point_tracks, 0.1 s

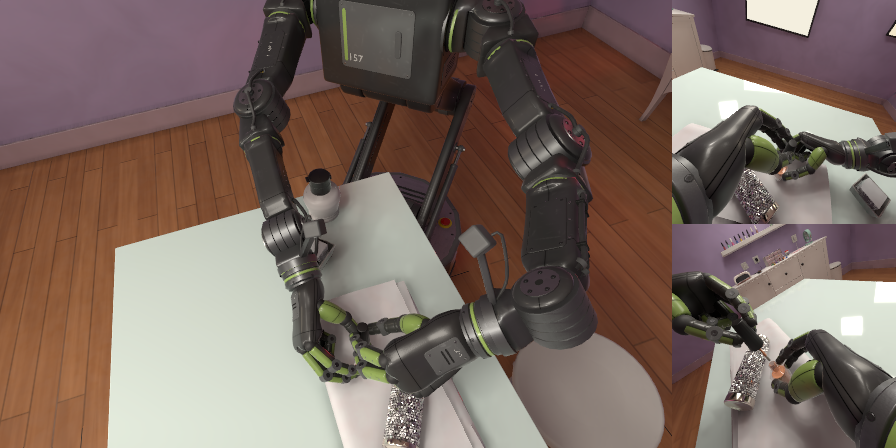R 35 199 614, 80 59 9, -46 71 -53, 23, tips 15 27 124, 24 64 125, 6 67 125, -10 42 56, -22 42 51. L 41 145 535, -51 6 86, 67 -60 44, 9, tips 14 -34 125, 24 -59 126, 5 -58 126, -10 -43 56, -22 -42 51. Camera 655, -7 -63 -78
0: (292.5, 311.0, 0.603)
1: (364.4, 344.4, 0.626)
2: (351.9, 370.1, 0.603)
3: (0.015, 0.027, 0.124)
4: (0.024, 0.064, 0.125)
5: (0.006, 0.067, 0.125)
6: (-0.010, 0.042, 0.056)
7: (-0.022, 0.042, 0.051)
10: (433.0, 355.5, 0.432)
11: (373.8, 327.6, 0.541)
12: (359.6, 343.6, 0.528)
13: (0.014, -0.034, 0.125)
14: (0.024, -0.059, 0.126)
15: (0.005, -0.058, 0.126)
16: (-0.010, -0.043, 0.056)
17: (-0.022, -0.042, 0.051)

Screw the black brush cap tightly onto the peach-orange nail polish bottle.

0: (292.6, 311.0, 0.603)
1: (362.4, 348.6, 0.622)
2: (354.2, 365.6, 0.607)
3: (0.017, 0.053, 0.115)
4: (0.022, 0.052, 0.121)
5: (0.005, 0.056, 0.121)
6: (-0.011, 0.042, 0.056)
7: (-0.021, 0.041, 0.051)
10: (434.2, 357.2, 0.435)
11: (372.5, 331.1, 0.543)
12: (362.8, 342.1, 0.534)
13: (0.017, -0.055, 0.117)
14: (0.022, -0.047, 0.122)
15: (0.005, -0.047, 0.121)
17: (-0.021, -0.041, 0.051)
